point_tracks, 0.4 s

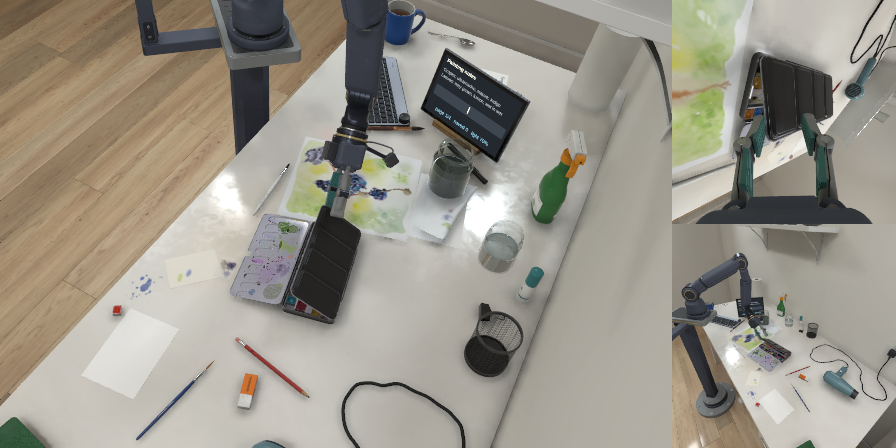R -3 -32 1257, -24 96 12, 26 18 -95, 45. Camera 1794, 7 -62 -78
0: (347.6, 148.3, 1.243)
1: (329.3, 204.4, 1.288)
2: (337.6, 209.5, 1.226)

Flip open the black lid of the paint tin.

0: (367.0, 145.6, 1.224)
1: (341.3, 201.4, 1.261)
2: (363.6, 209.0, 1.215)
